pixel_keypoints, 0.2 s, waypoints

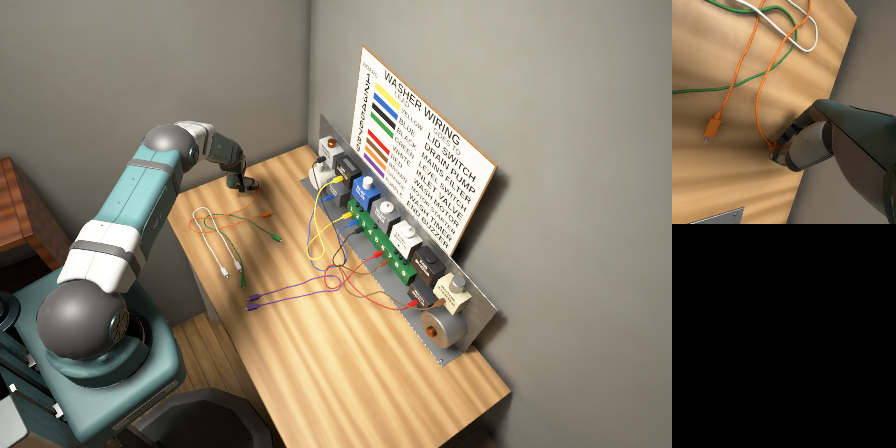R -255 -118 1422, 60 18 78, -80 16 58, 0, tips 16 36 124, 17 57 125, 6 45 63. Base. Camera 1134, 7 -59 -80

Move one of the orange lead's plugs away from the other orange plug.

R388434500417441506416443502t501515495i502485494m500500501 B500500500
